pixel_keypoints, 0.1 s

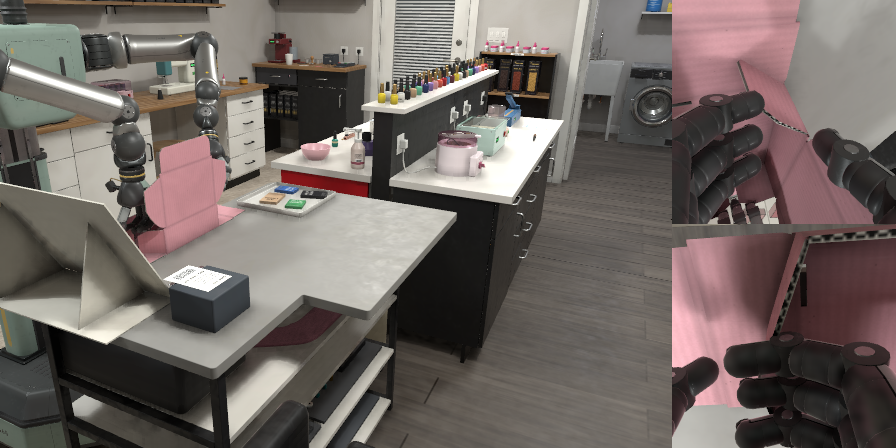R -499 27 1417, -1 93 36, 41 -32 85, 17, tips 0 -51 142, 23 -18 116, 0 -17 120, -23 -21 113. L -357 -103 1630, 16 95 -26, 87 -26 -42, 31, tips 0 28 145, 23 -21 147, 0 -21 147, -23 -21 147. Base. Camera 588, 1 -93 -36

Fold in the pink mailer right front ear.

R299453504301523506309517502t500499500i500507508m500500500r500508509 L377394502385446499374453499t500496500i500500500m500500500r500501500 B500500500
